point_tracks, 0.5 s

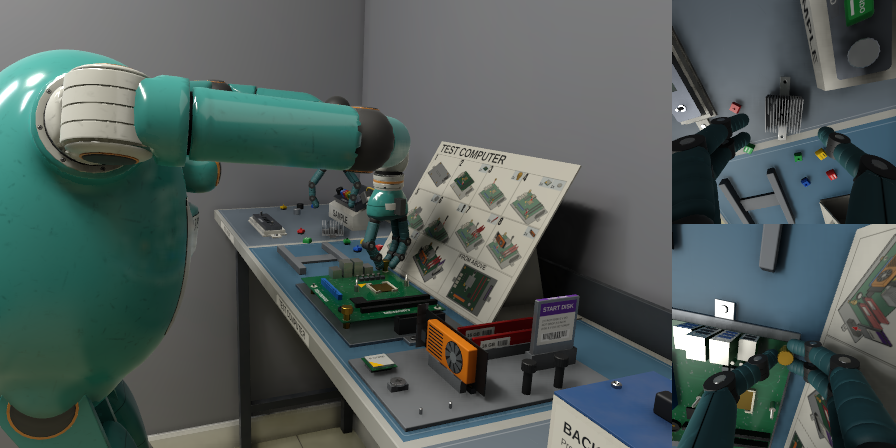R 98 73 1134, -2 97 23, 82 -11 56, 7, tips 0 -14 145, 12 12 147, -12 10 146. L -6 -58 1481, -3 97 24, 100 3 2, 75, tips 0 47 145, 12 -46 146, -12 -46 147. Base. Camera 1223, 2 -97 -23
0: (386.6, 200.7, 1.107)
1: (378.8, 260.8, 1.126)
2: (389.4, 258.7, 1.142)
3: (0.000, -0.014, 0.145)
4: (0.012, 0.012, 0.147)
5: (-0.012, 0.010, 0.146)
10: (334.2, 154.9, 1.453)
11: (351.1, 201.3, 1.482)
12: (314.5, 200.4, 1.480)
13: (0.000, 0.047, 0.145)
14: (0.012, -0.046, 0.146)
15: (-0.012, -0.046, 0.147)
base: (0.000, 0.000, 0.000)

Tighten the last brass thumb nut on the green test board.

0: (386.5, 200.4, 1.111)
1: (379.2, 258.5, 1.142)
2: (388.4, 260.1, 1.133)
3: (0.000, 0.000, 0.140)
4: (0.012, 0.001, 0.142)
5: (-0.012, 0.002, 0.143)
10: (334.2, 154.9, 1.453)
11: (351.2, 201.3, 1.482)
12: (314.5, 200.4, 1.480)
14: (0.012, -0.045, 0.147)
15: (-0.012, -0.045, 0.147)
